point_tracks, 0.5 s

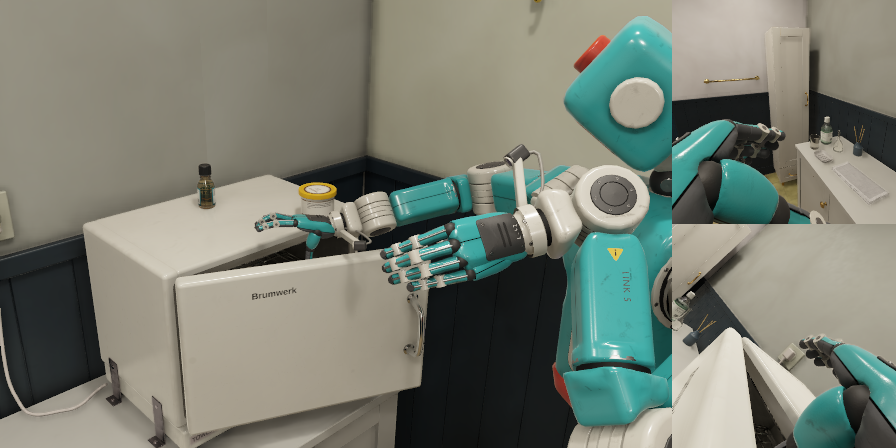R -84 47 1047, -65 76 4, -72 -60 -33, 63, tips 9 -24 70, 14 87 70, 2 87 71, -8 88 69, -20 83 55. L 69 27 583, -74 32 59, 62 -3 78, 63, tips 10 8 81, 14 -69 82, 3 -70 83, -8 -70 80, -19 -69 68. Camera 1593, 2 -92 -39
0: (331.1, 195.0, 1.043)
1: (301.3, 268.2, 1.061)
2: (261.5, 237.2, 1.033)
3: (0.009, -0.024, 0.070)
4: (0.014, 0.087, 0.070)
5: (0.002, 0.087, 0.071)
6: (-0.008, 0.088, 0.069)
7: (-0.020, 0.083, 0.055)
10: (539.6, 208.0, 0.512)
11: (437.4, 250.4, 0.616)
12: (387.3, 256.9, 0.550)
13: (0.010, 0.008, 0.081)
14: (0.014, -0.069, 0.082)
15: (0.003, -0.070, 0.083)
16: (-0.008, -0.070, 0.080)
17: (-0.019, -0.069, 0.068)

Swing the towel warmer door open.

0: (354.4, 210.9, 0.986)
1: (325.3, 290.2, 0.997)
2: (281.8, 256.7, 0.981)
3: (0.010, -0.025, 0.069)
6: (-0.008, 0.088, 0.068)
7: (-0.021, 0.083, 0.055)
10: (540.2, 208.3, 0.512)
11: (437.8, 250.5, 0.616)
12: (387.7, 257.0, 0.550)
